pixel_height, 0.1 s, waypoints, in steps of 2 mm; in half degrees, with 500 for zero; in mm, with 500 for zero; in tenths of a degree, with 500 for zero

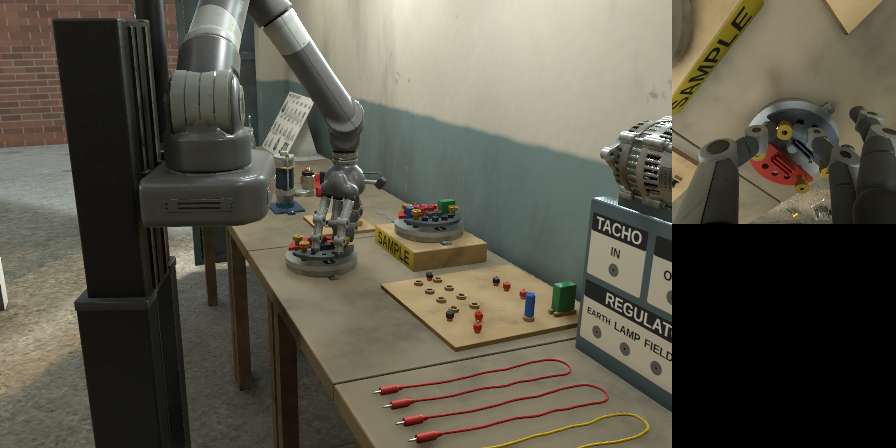R 18 473 1464, 0 100 -1, -46 -1 -89, 17, tips 0 -21 175, 30 94 176, 0 19 177, -30 94 176. Base. Camera 1353, 0 29 96, 100 1 0

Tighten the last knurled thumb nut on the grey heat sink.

R344234440500500500504t500497500i500500500m500502500r500500500 B500500500
